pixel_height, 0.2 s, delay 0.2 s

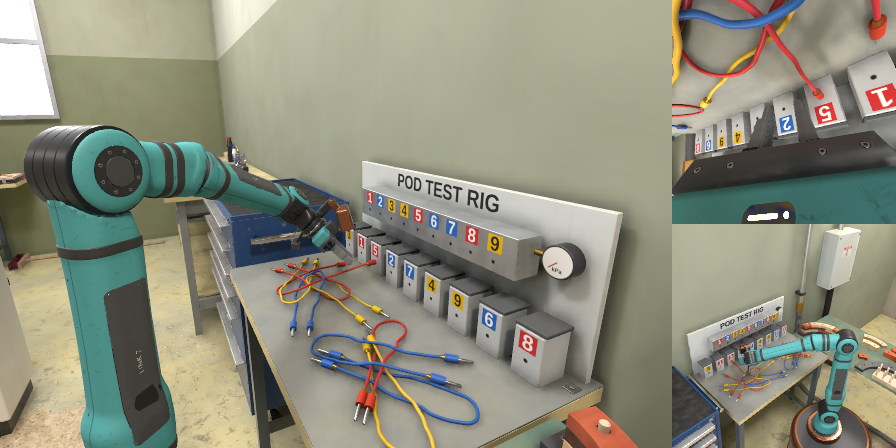R 25 395 1004, 70 72 2, -2 -1 100, 27. Camera 479, -1 28 96, 100 2 0

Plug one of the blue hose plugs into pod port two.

R335259092500541502500
